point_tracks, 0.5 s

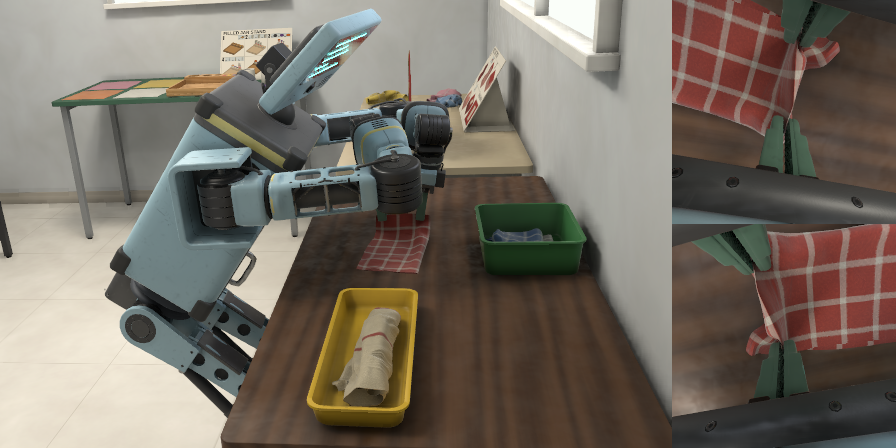R 111 -22 1710, 18 93 32, -16 35 -92, 3. L 202 -23 1700, -8 92 38, 16 -36 92, 5. Base. Camera 645, -6 -93 -35
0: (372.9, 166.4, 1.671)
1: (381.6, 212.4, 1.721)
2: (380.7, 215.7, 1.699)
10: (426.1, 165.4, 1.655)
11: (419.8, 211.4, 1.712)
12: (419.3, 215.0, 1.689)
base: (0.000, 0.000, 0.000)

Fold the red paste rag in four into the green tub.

0: (372.8, 165.4, 1.671)
1: (381.7, 211.3, 1.721)
2: (380.8, 214.6, 1.699)
10: (425.8, 163.9, 1.653)
11: (419.6, 210.2, 1.709)
12: (419.1, 213.7, 1.687)
